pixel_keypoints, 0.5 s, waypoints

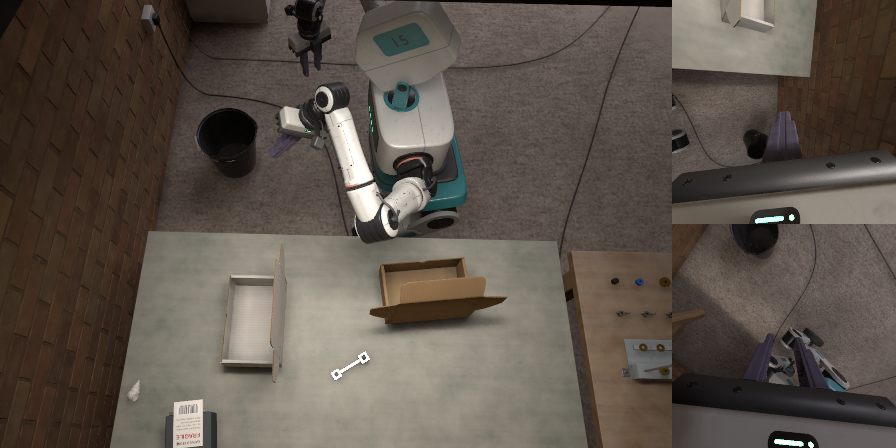R -80 -513 1699, 0 39 92, 81 -54 23, 35. L -156 -185 1321, -57 36 73, -80 -6 -59, 0. Base. Camera 1518, 1 -39 -92

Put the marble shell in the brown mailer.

R473229500468274500482262500 L463358501433391499443393502 B643498478
